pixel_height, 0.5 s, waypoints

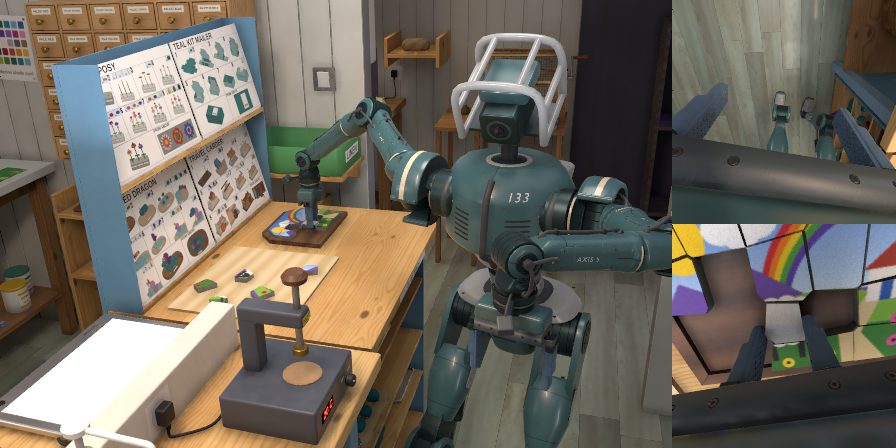R -120 853 2038, 0 100 0, 27 0 96, 38. L 248 676 949, 0 100 0, -82 0 57, 110. Base. Camera 886, -2 39 92, 100 5 0

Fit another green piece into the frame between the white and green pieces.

R311220036500501500513 L509368212 B499500500
